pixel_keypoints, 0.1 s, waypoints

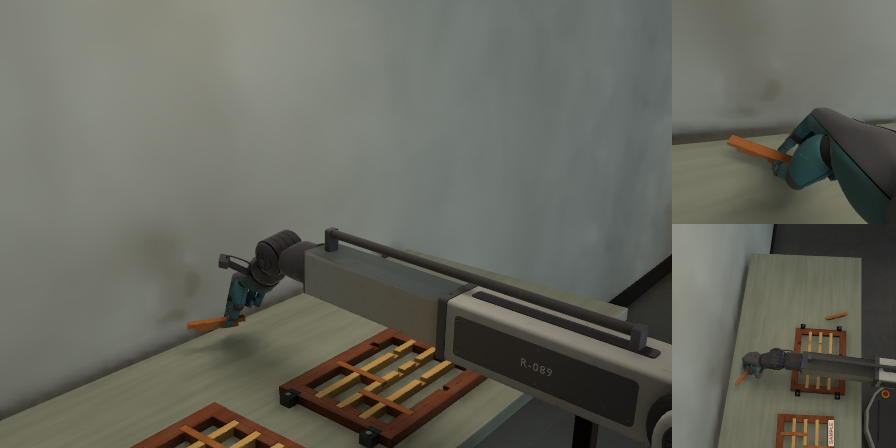R -212 186 1471, -38 89 25, -20 -34 92, 0, tips 15 37 122, 17 61 122, 7 32 71, -8 28 64, -17 31 56. Base. Camera 687, 0 -95 -30

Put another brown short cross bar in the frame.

R456559500434636509436630509t502514494i501489497m500500500r500500499l500500501 B501500500
